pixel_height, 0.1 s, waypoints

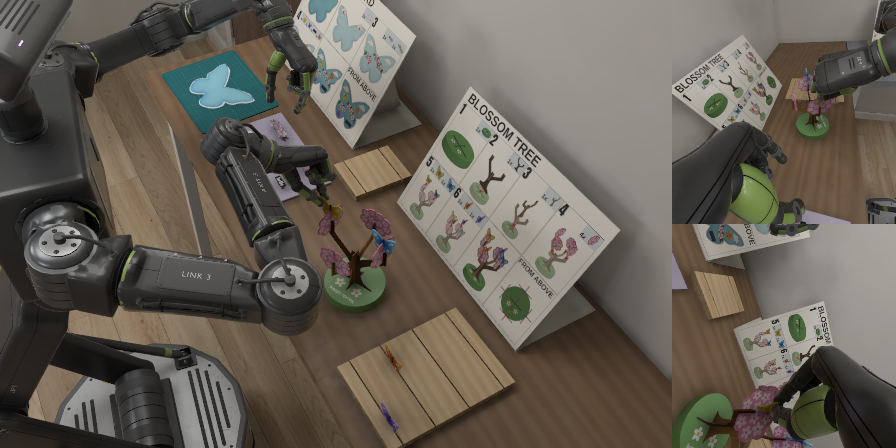R -27 935 868, 47 83 -29, 68 -13 72, 0, tips 15 37 124, 17 50 125, 6 45 64, -10 42 57, -22 41 52. L -103 891 1078, -26 88 -39, -86 -3 50, 29, tips 15 -17 124, 15 -77 126, 6 -43 74, -10 -40 66, -21 -39 59. Base. Camera 1144, 0 76 65, 100 0 0

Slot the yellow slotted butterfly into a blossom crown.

R322197205500500500501t501507498i501493498m500500500r501499500l501499501 L284101253500500501501t500500500i500500500m500500499r500499499l500500500 B500500500
